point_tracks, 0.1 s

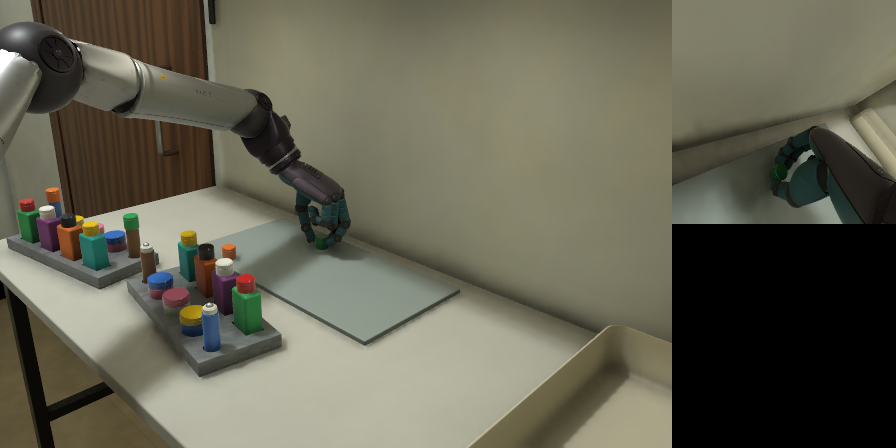R -25 19 1039, -1 93 37, 99 7 -16, 19, tips 15 30 125, 24 63 126, 6 64 126, -10 40 66, -21 39 59. Base. Camera 430, 1 -93 -37
0: (320.1, 166.4, 0.995)
1: (309.2, 233.4, 1.042)
2: (331.4, 235.0, 1.036)
3: (0.015, 0.030, 0.125)
4: (0.024, 0.063, 0.126)
5: (0.006, 0.064, 0.126)
6: (-0.010, 0.040, 0.066)
7: (-0.021, 0.039, 0.059)
base: (0.000, 0.000, 0.000)

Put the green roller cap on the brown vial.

0: (319.8, 168.6, 0.995)
1: (313.4, 235.7, 1.041)
2: (326.6, 236.7, 1.038)
3: (0.015, 0.034, 0.123)
4: (0.023, 0.062, 0.125)
5: (0.006, 0.062, 0.125)
7: (-0.021, 0.039, 0.060)
